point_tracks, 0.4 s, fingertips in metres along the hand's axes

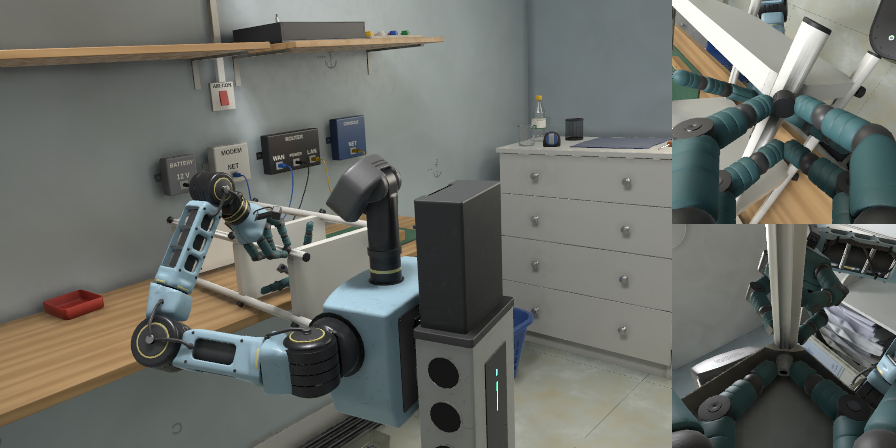R -96 75 1401, -26 -52 -81, -53 78 -34, 112, tips 18 -92 115, 19 92 115, -19 11 131, -19 -13 132. L -126 54 1366, 51 55 66, -17 81 -55, 12, tips 19 14 130, 19 -14 131, -19 -5 128, -19 6 127. Base. Camera 1346, -8 -97 -23
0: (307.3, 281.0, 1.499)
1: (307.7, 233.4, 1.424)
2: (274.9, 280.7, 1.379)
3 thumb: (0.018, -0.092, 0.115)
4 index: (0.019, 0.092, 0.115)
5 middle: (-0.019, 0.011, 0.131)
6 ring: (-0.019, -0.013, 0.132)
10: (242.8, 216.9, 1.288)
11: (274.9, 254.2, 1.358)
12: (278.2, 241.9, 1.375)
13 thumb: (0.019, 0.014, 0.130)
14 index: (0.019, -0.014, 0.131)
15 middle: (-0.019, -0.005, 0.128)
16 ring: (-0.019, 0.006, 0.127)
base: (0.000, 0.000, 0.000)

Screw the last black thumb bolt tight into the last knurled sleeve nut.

0: (307.5, 281.0, 1.499)
1: (307.9, 233.3, 1.424)
2: (275.1, 280.7, 1.379)
5 middle: (-0.019, 0.000, 0.127)
6 ring: (-0.019, -0.002, 0.128)
10: (242.6, 216.5, 1.288)
11: (274.2, 255.8, 1.355)
12: (278.4, 239.8, 1.378)
13 thumb: (0.019, 0.020, 0.131)
14 index: (0.019, -0.020, 0.131)
15 middle: (-0.019, -0.011, 0.128)
16 ring: (-0.019, 0.012, 0.128)
